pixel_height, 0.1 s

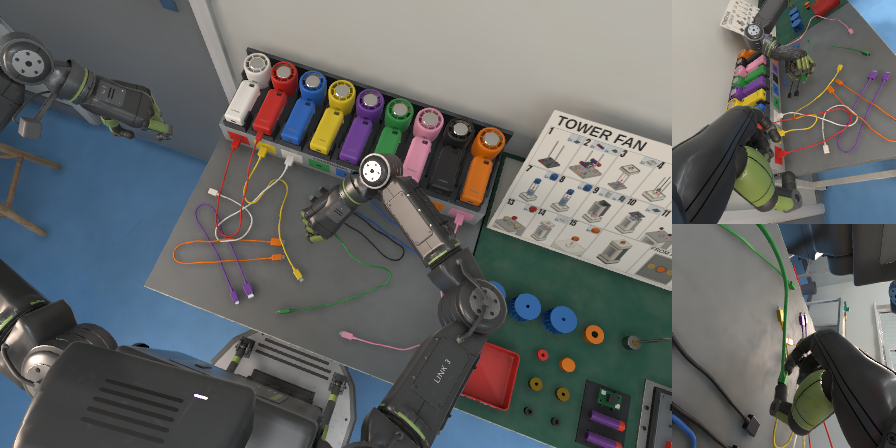R -45 912 311, -48 83 29, -50 2 -87, 4, tips 18 32 106, 19 60 108, 6 44 64, -10 41 57, -21 41 52. L -349 729 411, 1 100 0, -100 1 7, 26, tips 16 -19 106, 16 -75 107, 6 -44 74, -10 -40 66, -21 -39 59. Base. Camera 951, 1 95 32, 100 -1 0

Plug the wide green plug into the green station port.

R312219039501501500496t501510495i502489494m500501499r499501499l500501499 L147138222t500500500i500500500m500500500r500500500l500500499 B500500500
